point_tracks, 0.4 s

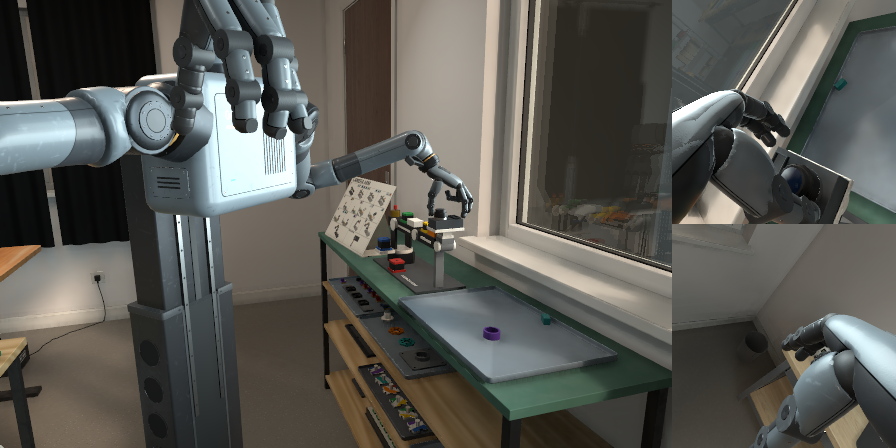R -78 -78 346, 3 98 21, 77 11 -63, 96, tips 17 -13 122, 29 106 123, 6 107 125, -18 107 121. L 324 -36 1365, 2 97 22, -94 -5 33, 73, tips 21 0 123, 28 -90 125, 6 -90 125, -13 -41 67. Base. Camera 515, -2 -98 -21
0: (213.7, -66.7, 0.320)
1: (182.5, 117.5, 0.382)
2: (283.3, 113.0, 0.309)
3: (0.017, -0.013, 0.122)
4: (0.029, 0.106, 0.123)
5: (0.006, 0.107, 0.125)
6: (-0.018, 0.107, 0.121)
10: (448.6, 169.0, 1.338)
11: (431.0, 209.9, 1.380)
12: (464.1, 211.4, 1.349)
13: (0.021, 0.000, 0.123)
14: (0.028, -0.090, 0.125)
15: (0.006, -0.090, 0.125)
16: (-0.013, -0.041, 0.067)
base: (0.000, 0.000, 0.000)

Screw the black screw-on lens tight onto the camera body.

0: (218.2, -66.7, 0.322)
1: (186.0, 116.3, 0.384)
2: (287.1, 111.6, 0.311)
4: (0.029, 0.106, 0.124)
10: (443.2, 169.6, 1.342)
11: (426.6, 210.4, 1.384)
12: (457.8, 211.8, 1.353)
13: (0.016, -0.004, 0.123)
14: (0.027, -0.090, 0.125)
15: (0.006, -0.090, 0.124)
base: (0.000, 0.000, 0.001)
